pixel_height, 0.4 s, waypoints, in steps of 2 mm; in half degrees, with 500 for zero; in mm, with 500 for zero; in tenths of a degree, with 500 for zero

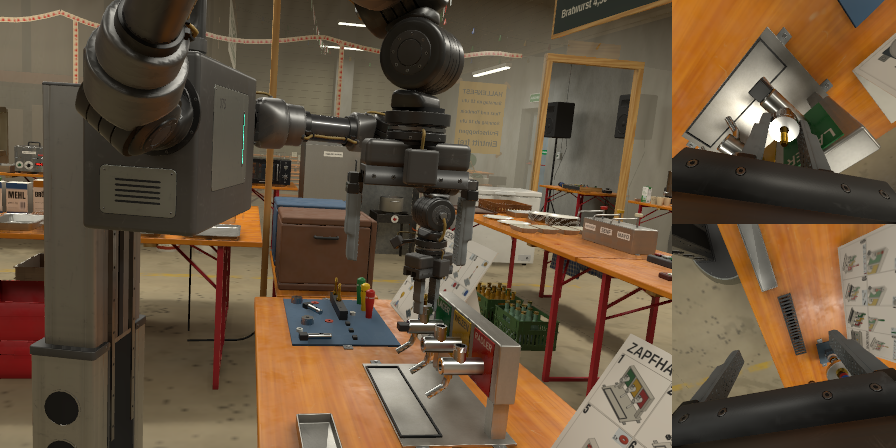R 86 118 622, 0 100 0, 100 0 8, 110. L 220 351 1216, 0 100 0, 76 0 64, 34. Base. Camera 1287, 1 15 99, 100 -7 0

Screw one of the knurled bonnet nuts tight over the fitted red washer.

R405250585 L424306468500613501492 B500500500
